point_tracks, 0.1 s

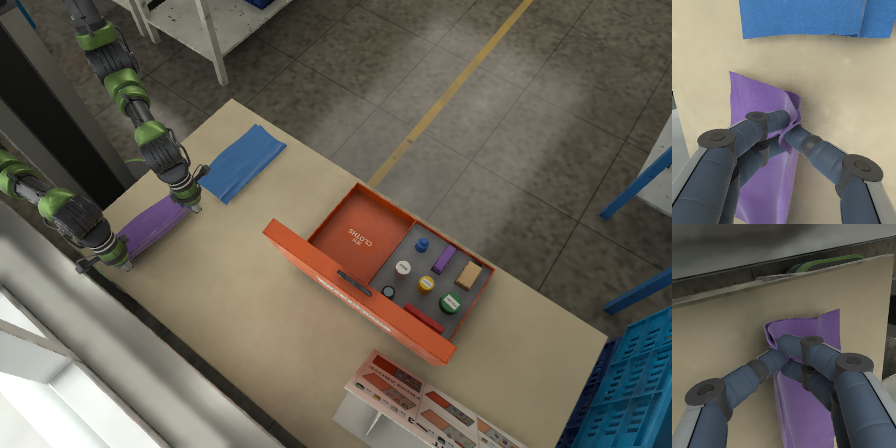R -561 86 1199, -26 22 94, -68 -73 -1, 0, tips 0 -7 144, 12 4 145, -12 4 146. L -413 -61 1277, -27 23 94, 70 72 3, 0, tips 0 9 145, 12 -4 147, -12 -2 147. Base. Camera 1964, 1 -46 -89
0: (109.6, 248.3, 1.086)
1: (121.6, 259.0, 1.199)
2: (116.3, 253.3, 1.199)
3: (0.000, -0.007, 0.144)
4: (0.012, 0.004, 0.145)
5: (-0.012, 0.004, 0.146)
10: (184.1, 188.1, 1.165)
11: (188.3, 203.6, 1.278)
12: (183.2, 198.5, 1.277)
13: (0.000, 0.009, 0.145)
14: (0.012, -0.004, 0.147)
15: (-0.012, -0.002, 0.147)
base: (0.000, 0.000, 0.000)

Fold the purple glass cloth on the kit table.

0: (120.3, 259.3, 1.091)
1: (128.7, 266.4, 1.204)
2: (123.3, 260.7, 1.202)
3: (0.000, 0.011, 0.134)
4: (0.012, -0.010, 0.139)
5: (-0.012, -0.012, 0.139)
10: (194.5, 198.4, 1.171)
11: (195.4, 210.7, 1.283)
12: (190.4, 205.4, 1.281)
13: (0.000, -0.013, 0.134)
14: (0.012, 0.014, 0.137)
15: (-0.012, 0.016, 0.137)
